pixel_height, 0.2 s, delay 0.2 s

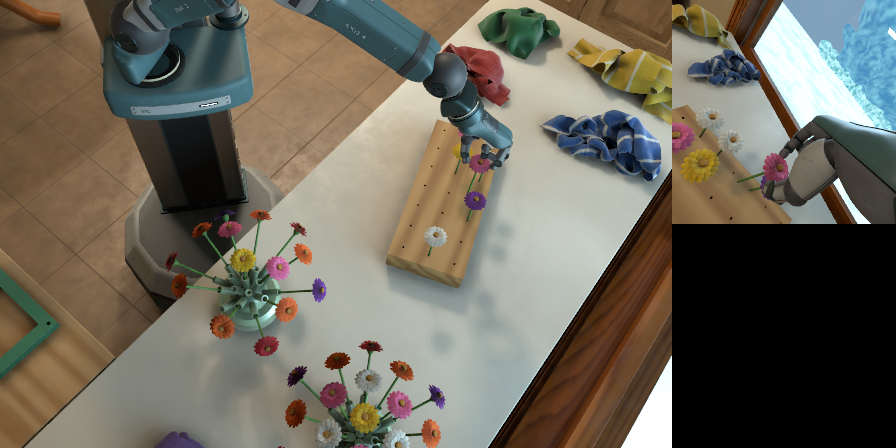R 314 965 703, -2 100 -6, 96 0 -26, 24, tips 15 18 124, 16 72 125, 6 44 68. Base. Camera 1177, 2 87 50, 100 -3 0

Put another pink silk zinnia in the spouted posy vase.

R441177244509529498485t500505499i500495499m500500499 B500500500
